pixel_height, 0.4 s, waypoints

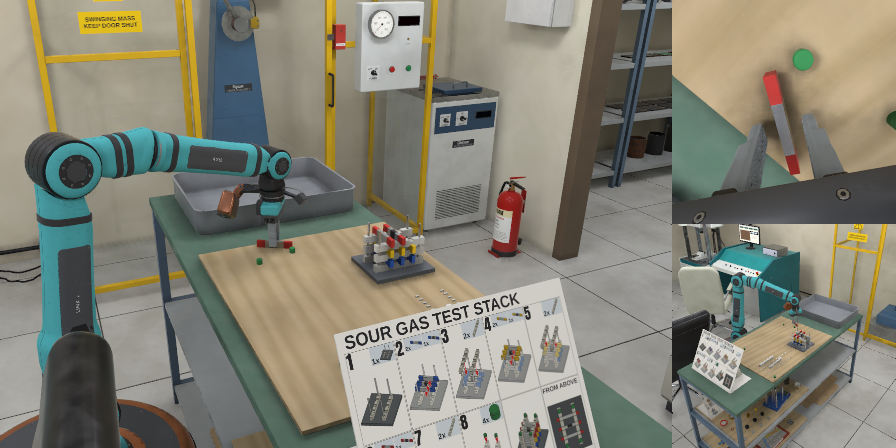R -168 721 1583, 0 100 0, -9 0 -100, 34. Base. Camera 758, 0 39 92, 100 -1 0

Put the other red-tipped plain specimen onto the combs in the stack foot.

R273239035500500500466 B500500500
